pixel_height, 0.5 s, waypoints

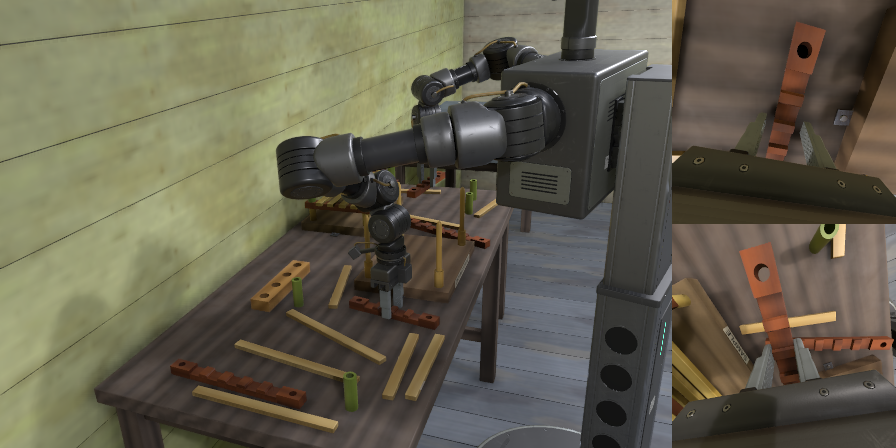R 251 580 1787, 0 100 0, 84 0 -55, 28. L 90 693 1215, 1 100 0, 53 0 85, 48. Base. Camera 715, -2 37 93, 100 6 0

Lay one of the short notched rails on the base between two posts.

R426181135500500500472 L392308017500501500460 B500500500
